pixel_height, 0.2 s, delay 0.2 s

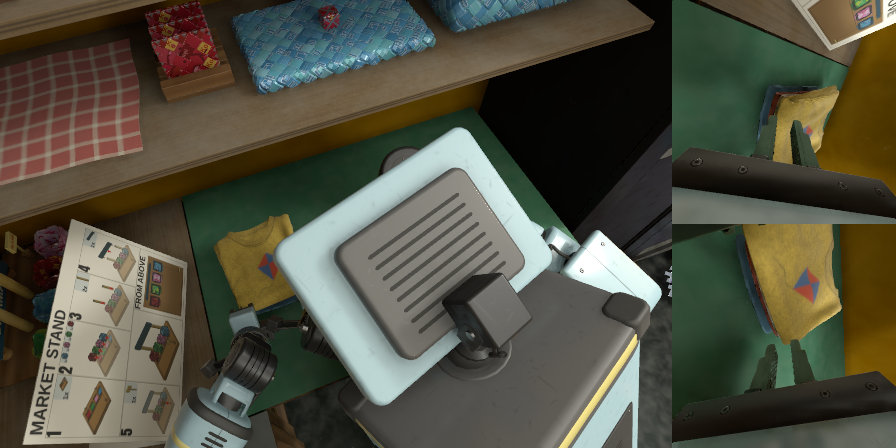R -94 863 342, -23 72 65, -24 -69 68, 20. L -220 864 293, -23 73 64, -24 -68 69, 20. Base. Camera 980, -3 86 52, 100 4 0

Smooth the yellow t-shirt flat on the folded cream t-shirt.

R308292135487500495500 L247315134487500496500 B500500500
